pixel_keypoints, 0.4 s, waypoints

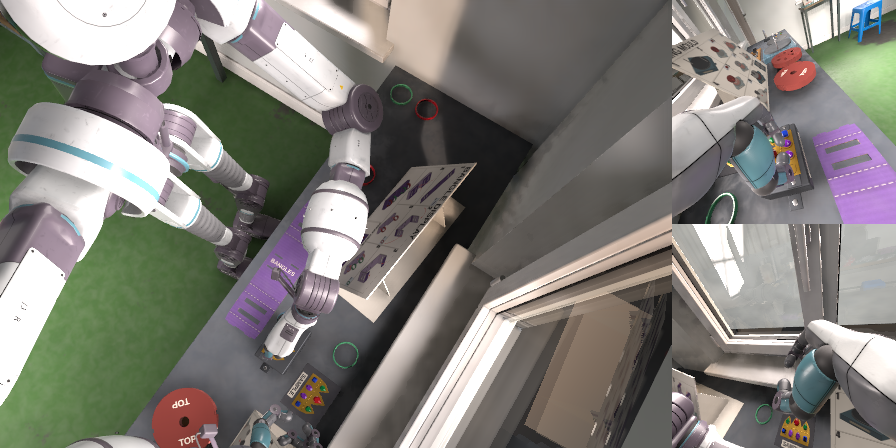R -74 392 1047, 38 -38 84, 85 51 -15, 12, tips 24 35 133, 26 81 135, 9 54 93. L -142 284 1330, -13 21 97, 44 -87 25, 4, tips 24 -40 133, 27 -75 136, 9 -55 87. Camera 1420, -1 -28 -96

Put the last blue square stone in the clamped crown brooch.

R433855501457784500468795501t500500500i500500500m500500500 L445665497445660497441669498t500500500i500499500m500500506
